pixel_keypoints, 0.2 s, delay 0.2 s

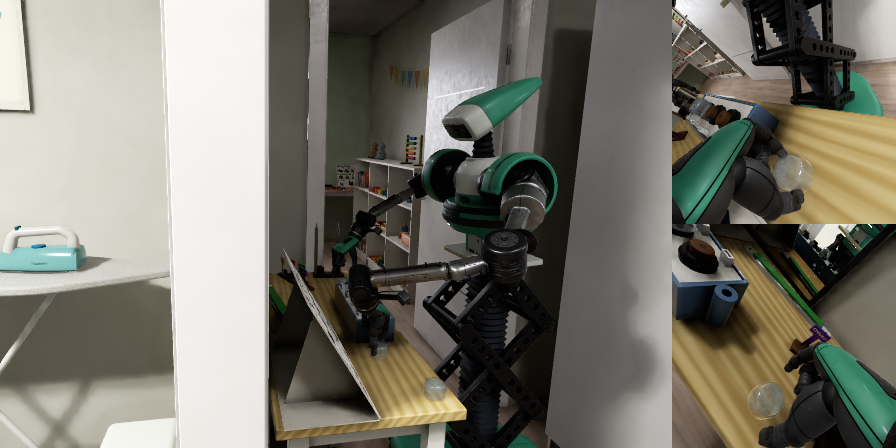R 31 182 1762, -3 98 18, -83 7 -56, 53, tips 15 0 124, 15 93 125, 6 43 74, -10 40 66, -21 39 60. L 107 309 1190, -2 98 18, -43 15 -89, 28, tips 16 -16 124, 16 -73 125, 6 -45 62, -10 -43 56, -22 -42 51. Base. Camera 549, 3 -98 -18

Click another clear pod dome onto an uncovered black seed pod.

R508524500516569502498572498t500501500i500500500m500500500r500500500l500500500 L541559514538629523542622510t501483497i502517496m500500500r500500500l501501501 B500500500
